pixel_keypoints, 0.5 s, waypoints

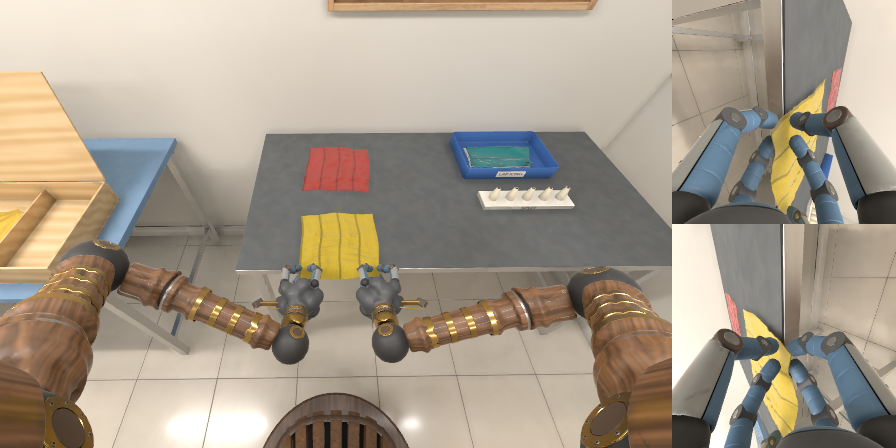R 119 154 905, 0 -38 92, -71 65 27, 24, tips 0 -23 176, 20 0 175, 0 21 175, -20 0 175. L -98 156 904, 1 -39 92, -71 -66 -27, 30, tips 0 24 179, 24 0 179, 0 -26 179, -24 0 179. Base. Head 0 52. Camera 1641, 0 -61 -79

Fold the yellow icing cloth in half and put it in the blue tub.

R544609496542568498535579495t500505502i497500504m500497503r503500504 L461611494462570497471581493t500493500i493500500m500507500r507500500 B500500500
